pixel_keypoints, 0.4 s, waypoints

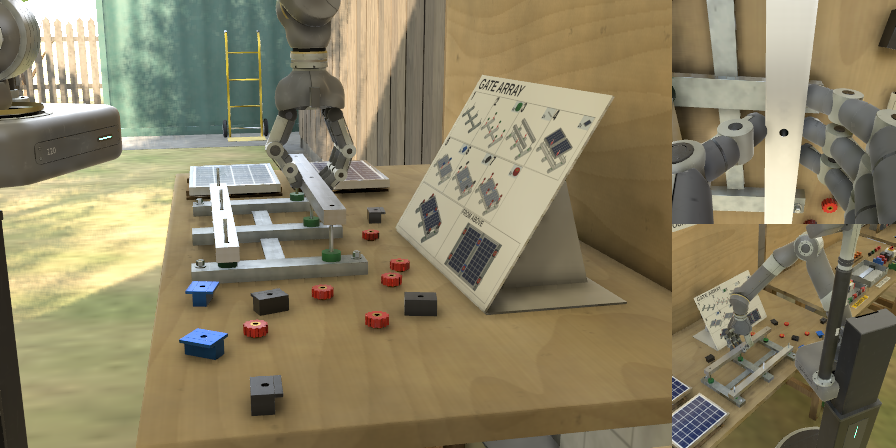R -41 -81 1303, 1 97 26, 98 -6 17, 26, tips 0 -25 175, 30 24 177, 0 24 178, -30 24 177. Base. Camera 348, -1 -97 -25

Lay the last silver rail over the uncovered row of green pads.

R473331502465439503484438501t500524490i500487496m500486496r500487496 B500500500
